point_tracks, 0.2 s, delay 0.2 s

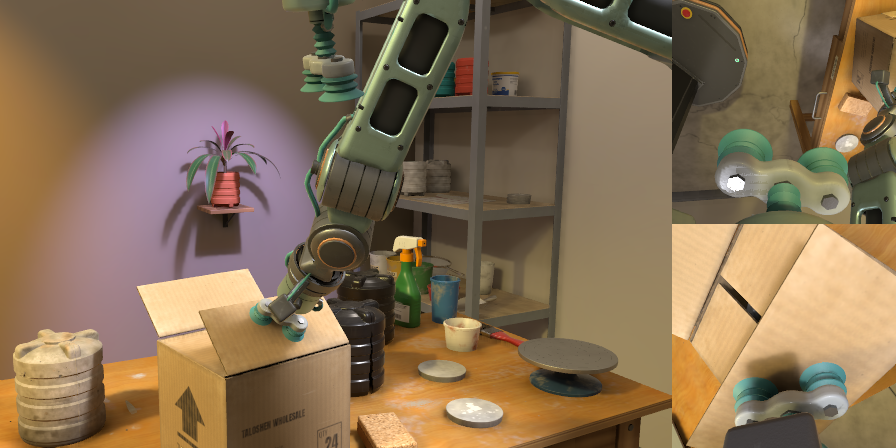R -79 133 851, -45 65 61, 87 47 14, 0. L -4 -98 478, 13 92 38, -32 -32 89, 40. Camera 478, 0 -99 -14
0: (314.3, 268.9, 0.777)
1: (268.5, 320.2, 0.849)
2: (281.8, 327.0, 0.852)
10: (307.1, -86.6, 0.432)
11: (318.2, 85.5, 0.504)
12: (343.3, 97.0, 0.451)

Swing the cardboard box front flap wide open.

0: (317.0, 269.9, 0.771)
1: (256.9, 311.6, 0.843)
2: (296.7, 332.6, 0.852)
10: (308.4, -86.7, 0.432)
11: (319.3, 85.6, 0.504)
12: (344.5, 97.1, 0.450)
